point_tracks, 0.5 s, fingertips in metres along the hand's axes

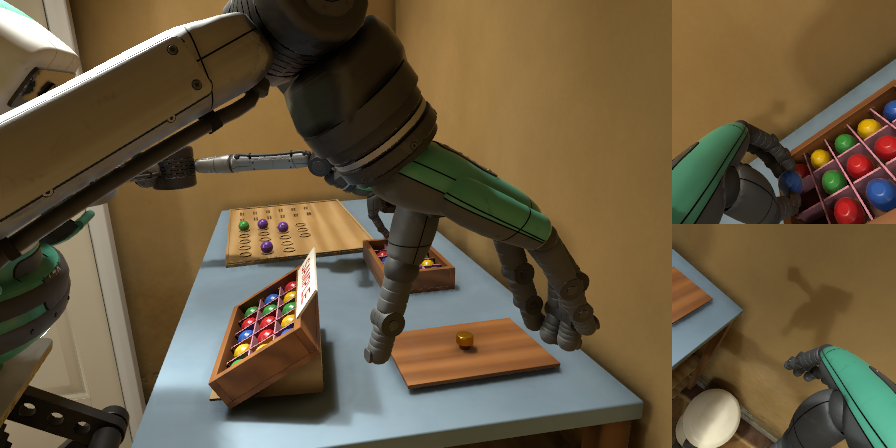R 85 72 317, 5 96 28, 97 -11 21, 96, tips 15 -12 123, 21 106 124, 4 106 125, -13 107 122, -28 104 102. L 128 13 1039, 28 91 30, -95 31 -6, 21, tips 14 -29 124, 24 -65 125, 6 -65 126, -10 -42 57, -22 -42 52. Base. Camera 377, -5 -96 -28
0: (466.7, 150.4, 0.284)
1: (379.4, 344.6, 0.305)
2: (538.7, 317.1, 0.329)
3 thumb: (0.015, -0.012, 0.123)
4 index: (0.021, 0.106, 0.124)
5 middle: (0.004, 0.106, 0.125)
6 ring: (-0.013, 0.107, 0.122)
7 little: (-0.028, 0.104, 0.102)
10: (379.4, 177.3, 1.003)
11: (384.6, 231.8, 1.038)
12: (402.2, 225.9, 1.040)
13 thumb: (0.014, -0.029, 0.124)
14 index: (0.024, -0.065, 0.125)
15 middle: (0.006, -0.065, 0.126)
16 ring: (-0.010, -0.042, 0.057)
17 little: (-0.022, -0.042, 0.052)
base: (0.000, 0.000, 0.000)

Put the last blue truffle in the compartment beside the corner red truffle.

0: (466.7, 150.6, 0.284)
1: (379.6, 344.7, 0.305)
2: (538.7, 317.2, 0.330)
10: (379.0, 184.6, 1.009)
11: (387.4, 237.7, 1.043)
12: (398.7, 233.9, 1.045)
13 thumb: (0.015, -0.035, 0.122)
14 index: (0.023, -0.062, 0.124)
15 middle: (0.006, -0.061, 0.124)
17 little: (-0.021, -0.041, 0.052)
